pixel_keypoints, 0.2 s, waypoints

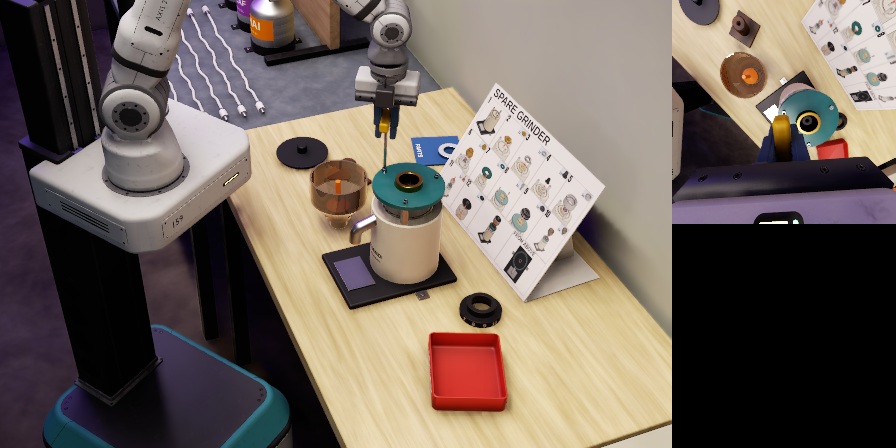R 93 -173 1810, 0 77 64, 98 12 -14, 16. Base. Camera 1343, 0 -76 -64

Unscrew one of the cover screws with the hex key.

R551276500544356501553362498 B500500500
